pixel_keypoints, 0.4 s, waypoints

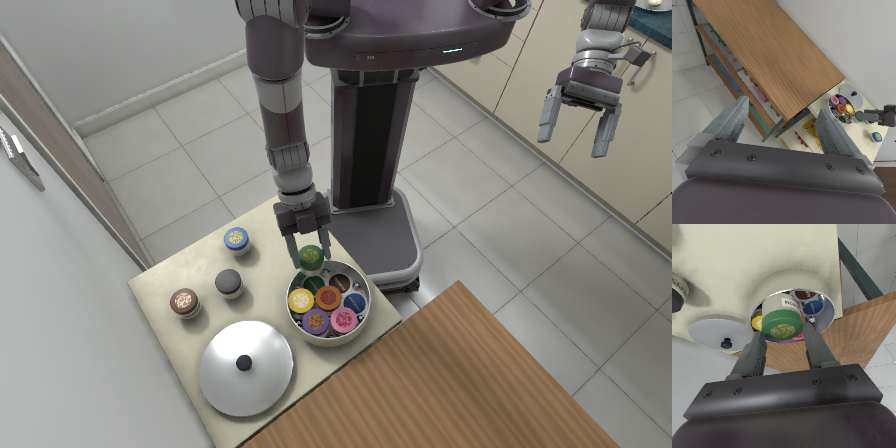R -49 63 859, 15 85 50, 95 -27 18, 52. L 417 -143 761, -24 97 3, -97 -24 -8, 94. Base. Camera 889, 1 -52 -86

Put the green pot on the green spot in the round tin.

R466482493462568494491553493 L751279500704365500763390500 B500500500
